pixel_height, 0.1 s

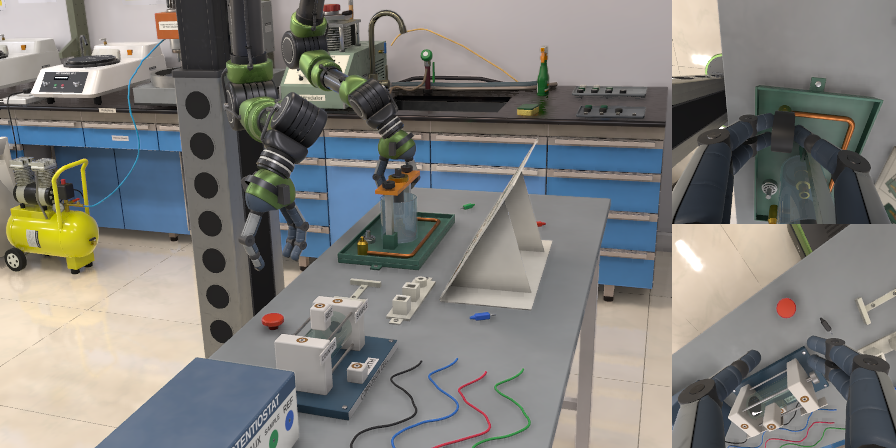R -130 500 1330, 0 100 0, 75 0 66, 51, tips 0 -34 145, 12 33 146, -12 34 147. L 117 572 1916, -4 100 1, 93 4 -36, 16, tips 0 16 145, 12 -18 146, -12 -17 146. Base. Camera 651, -2 32 95, 100 5 0

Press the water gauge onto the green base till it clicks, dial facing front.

R269268118500519500499t500500500i500500500m500500500 L395191079500500500504t500503500i500497500m500497500 B500500500
